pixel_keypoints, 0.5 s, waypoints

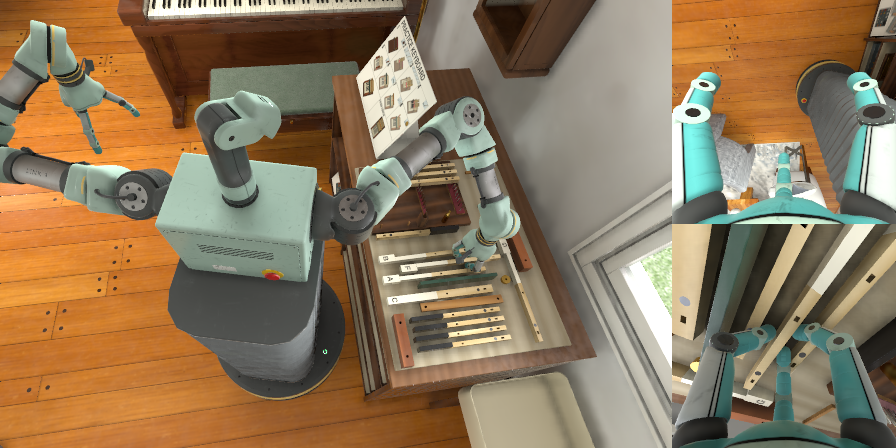R 404 107 1164, -5 47 88, -15 -88 46, 23, tips 0 -19 146, 17 10 147, -17 9 147. L -612 -263 993, -5 47 88, 83 -47 30, 142, tips 0 82 147, 71 -41 147, -71 -41 147. Base. Camera 1082, 5 -47 -88

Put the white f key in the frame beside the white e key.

R643525501630556503626543499t500506500i496498500m505498500 L244297501 B500500500
